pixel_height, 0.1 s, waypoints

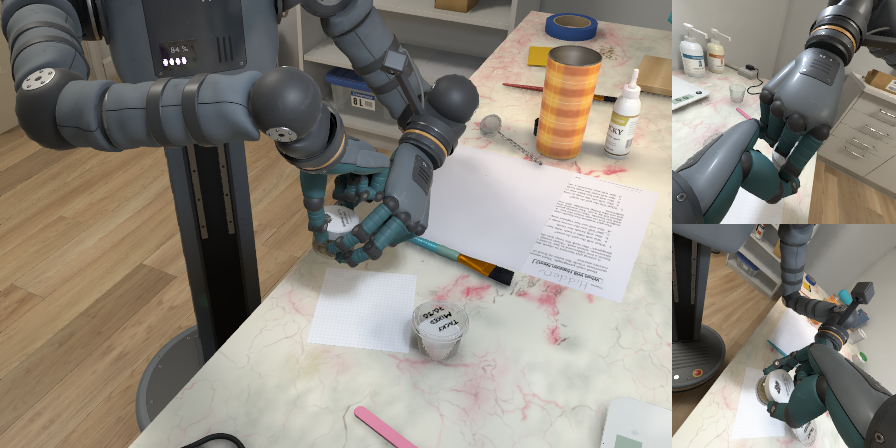R -8 463 645, 0 100 0, 50 -1 86, 28, tips 17 18 124, 17 77 125, 6 45 63, -10 42 56, -22 41 51. L -8 486 647, -79 60 -14, -18 0 98, 42, tips 16 -18 124, 24 -75 125, 7 -75 125, -10 -42 56, -22 -41 51. Camera 594, -1 59 81, 100 2 0

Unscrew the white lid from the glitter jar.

R336219132500500500486t500505499i500494499m500500501r501499501l500500500 L338235108500499500485t501469491i498514497m499514496r500500500l500500500
